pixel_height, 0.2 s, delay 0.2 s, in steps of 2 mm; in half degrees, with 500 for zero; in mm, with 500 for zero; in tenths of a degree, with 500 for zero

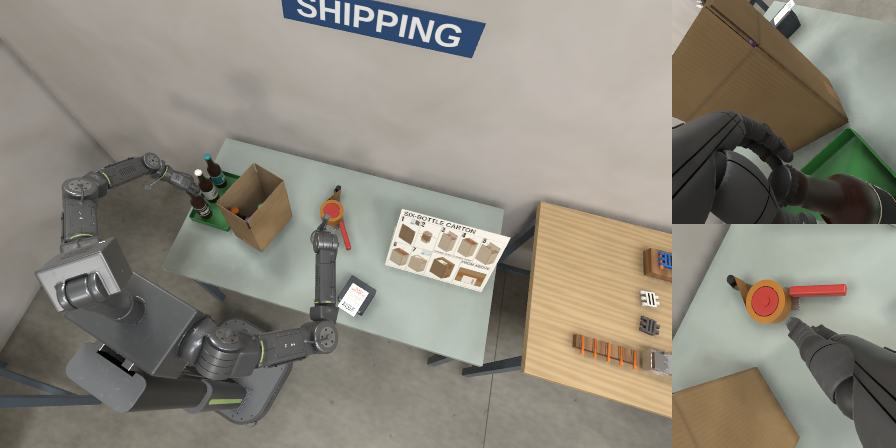R -104 1310 576, -74 35 58, 52 84 15, 25, tips 46 87 63, 22 120 81, 4 129 86, -15 122 82, -34 103 72. L -595 1404 766, 4 99 12, -96 0 28, 45, tips 12 -11 104, 20 -68 105, 6 -68 105, -8 -34 55, -18 -33 50. Base. Camera 2370, 0 91 40, 100 0 0

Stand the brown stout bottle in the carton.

R306224530t500500500i500500501m500499501r500500500 L189190482500500500481t500488500i500511500m500511500r500499499l499500499 B500500500
